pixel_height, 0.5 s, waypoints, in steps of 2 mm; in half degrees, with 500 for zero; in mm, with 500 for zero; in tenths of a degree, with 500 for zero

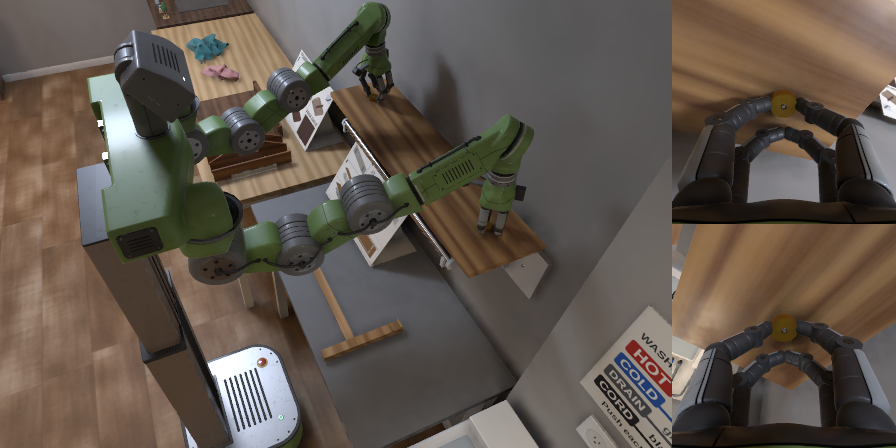R 371 811 741, 12 99 -2, 42 -3 91, 21, tips 19 -18 146, 18 19 147, -18 5 141, -18 -5 141. L 134 811 1312, 11 99 9, -66 1 75, 21, tips 19 18 146, 18 -19 146, -18 -4 141, -18 6 141. Base. Camera 2144, 0 74 68, 100 0 0

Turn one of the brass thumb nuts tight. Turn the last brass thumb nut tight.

R487228666513607506485t500531484i500455472m500472482r500528481 L378095666505607505486t500469483i500544473m500527482r500473482 B500500500
